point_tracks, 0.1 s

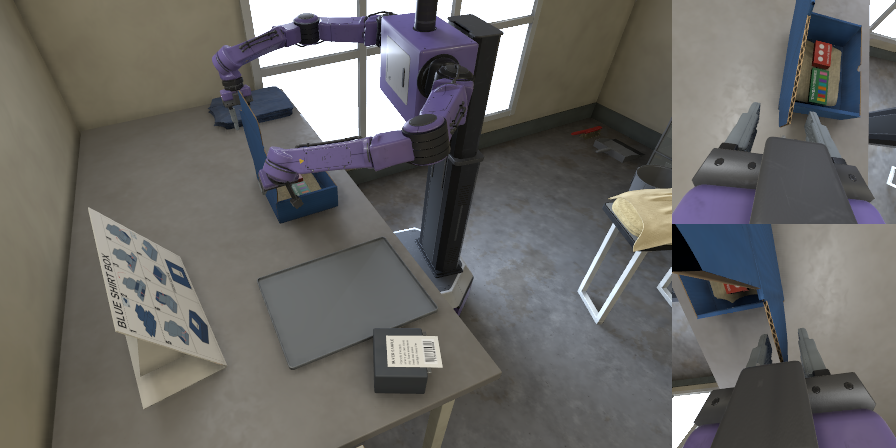R -317 -344 1453, 14 85 51, -92 31 -25, 40. L -170 -110 1197, -21 15 97, 92 -31 25, 66. Base. Camera 894, -5 -75 -66
0: (233.7, 88.1, 1.392)
1: (251.3, 121.2, 1.460)
2: (234.4, 125.4, 1.445)
10: (278.4, 172.9, 1.081)
11: (289.4, 180.0, 1.207)
12: (260.6, 188.6, 1.186)
base: (0.000, 0.000, 0.000)

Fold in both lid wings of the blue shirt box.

0: (233.7, 87.9, 1.393)
1: (251.3, 121.0, 1.461)
2: (234.4, 125.3, 1.446)
10: (278.6, 172.8, 1.081)
11: (289.6, 179.9, 1.208)
12: (260.8, 188.5, 1.186)
